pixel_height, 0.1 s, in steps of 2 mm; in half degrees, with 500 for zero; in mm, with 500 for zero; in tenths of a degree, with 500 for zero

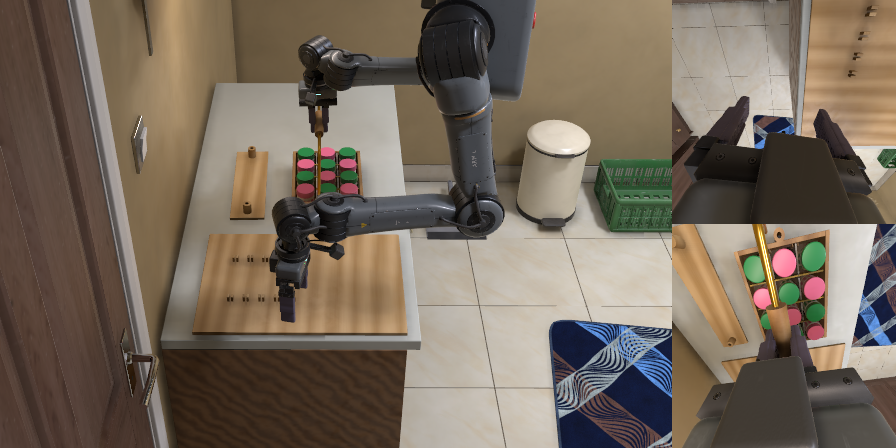R -36 1196 1928, 3 100 0, 100 -3 2, 21. L -79 1243 1329, 0 100 0, 21 0 98, 94. Base. Camera 2253, 0 62 79, 100 -1 0

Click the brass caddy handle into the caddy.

R325131521500500499479 L294298505500500500500 B500500500
